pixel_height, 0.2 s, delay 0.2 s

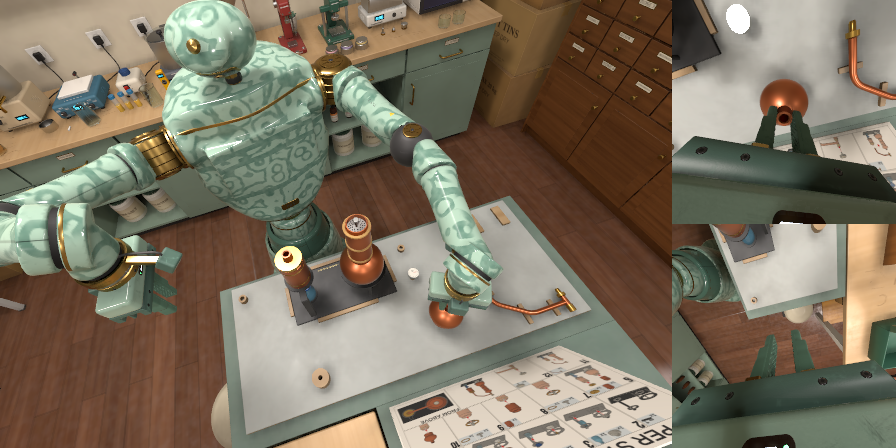R -350 459 177, -1 100 0, 28 0 -96, 22. L 167 696 222, 0 100 0, 97 0 -23, 20. Base. Camera 804, -11 83 55, 99 13 0

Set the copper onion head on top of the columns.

R167299345 L443284169500500500489
